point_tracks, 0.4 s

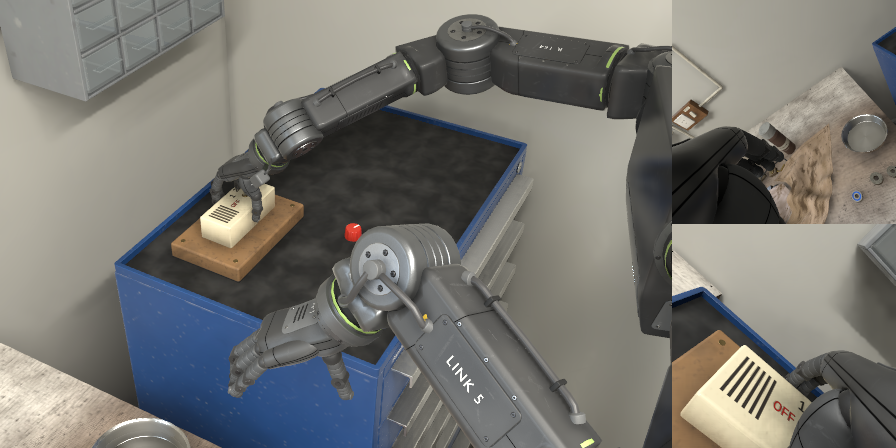R -158 -24 1338, -3 79 61, -86 -33 38, 53, tips 12 7 105, 20 72 105, 5 72 105, -8 36 47, -19 35 43. L -40 152 799, -2 80 60, 98 15 -15, 81, tips 13 10 103, 18 -89 104, 3 -90 105, -11 -90 102, -24 -88 86. Base. Camera 848, 3 -80 -60
0: (234.3, 145.2, 1.265)
1: (256.1, 215.4, 1.324)
2: (219.4, 200.9, 1.352)
3: (0.012, 0.007, 0.105)
4: (0.020, 0.072, 0.105)
5: (0.005, 0.072, 0.105)
6: (-0.008, 0.036, 0.047)
7: (-0.019, 0.035, 0.043)
10: (292.8, 287.5, 0.726)
11: (344.8, 389.8, 0.791)
12: (243.8, 371.6, 0.806)
13: (0.013, 0.010, 0.103)
14: (0.018, -0.089, 0.104)
15: (0.003, -0.090, 0.105)
16: (-0.011, -0.090, 0.102)
17: (-0.024, -0.088, 0.086)
base: (0.000, 0.000, 0.000)

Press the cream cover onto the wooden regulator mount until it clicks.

0: (235.1, 135.5, 1.258)
1: (252.3, 205.7, 1.319)
2: (222.9, 194.4, 1.340)
3: (0.015, 0.030, 0.102)
4: (0.019, 0.059, 0.104)
5: (0.005, 0.061, 0.103)
7: (-0.018, 0.035, 0.043)
10: (292.6, 286.9, 0.726)
11: (344.7, 389.1, 0.791)
12: (243.7, 371.0, 0.807)
